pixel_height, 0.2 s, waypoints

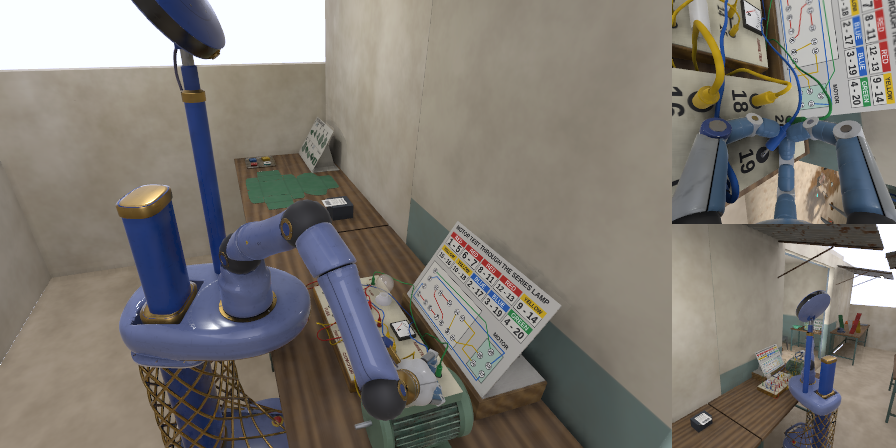R 209 692 575, 50 58 64, 86 -41 -31, 7, tips 0 -14 133, 7 8 131, -6 7 131. Base. Camera 909, 0 48 88, 100 -1 0

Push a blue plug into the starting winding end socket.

R428374216500500500493t500508496i493493494m506493494 B500500500
